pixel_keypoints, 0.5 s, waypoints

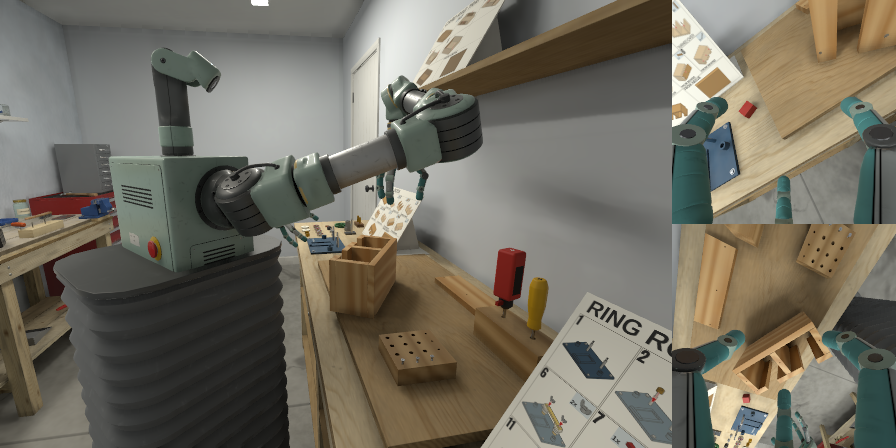R 156 -72 829, 1 98 22, -100 2 -7, 97, tips 0 -57 147, 48 28 147, -48 28 147. L -120 37 1245, 79 59 17, 5 21 -98, 138, tips 0 77 147, 66 -38 147, -66 -39 147. Base. Camera 462, -1 -97 -22

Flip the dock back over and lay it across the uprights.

R605471590628533593576537581t500483500i516508500m484508500 L442485500467521495469506504t500500500i500500500m500500500 B500500500
